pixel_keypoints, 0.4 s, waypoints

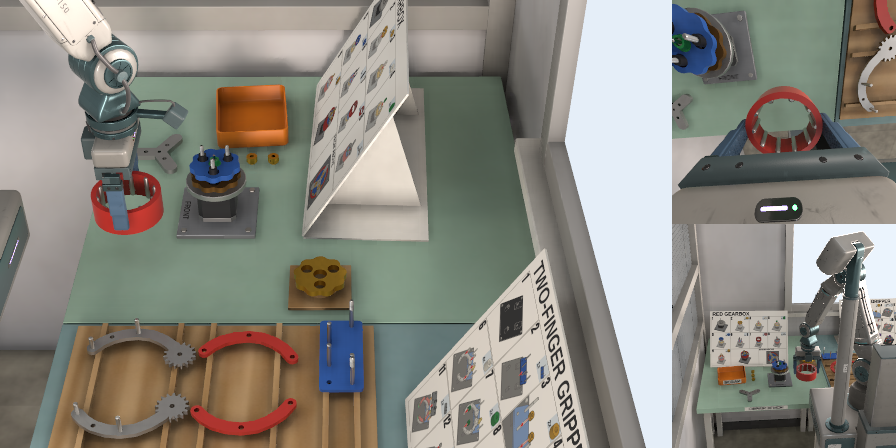R -295 -38 1580, 1 76 65, 0 65 -76, 98. Base. Camera 1104, 0 -77 -64

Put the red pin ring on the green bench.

R272436524290498521278572526 B500500500
